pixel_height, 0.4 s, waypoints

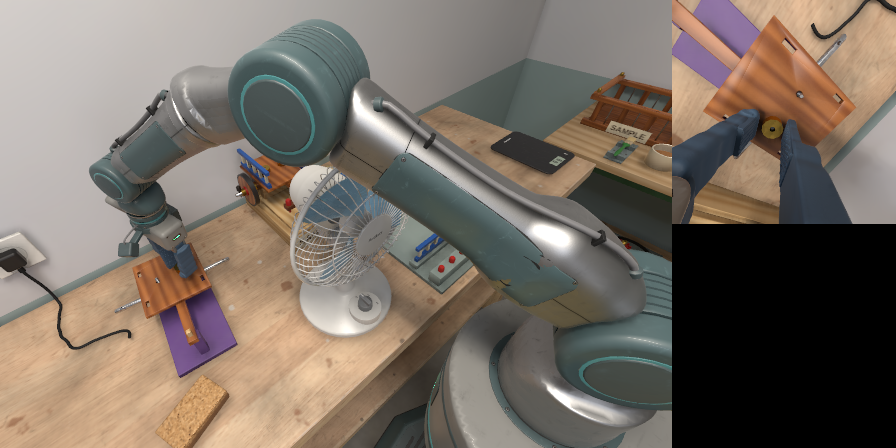R -372 546 454, -10 99 7, -85 -12 52, 32. Base. Camera 658, -3 70 71, 100 4 0

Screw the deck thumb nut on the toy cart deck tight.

R171265111499390500500 B500500500
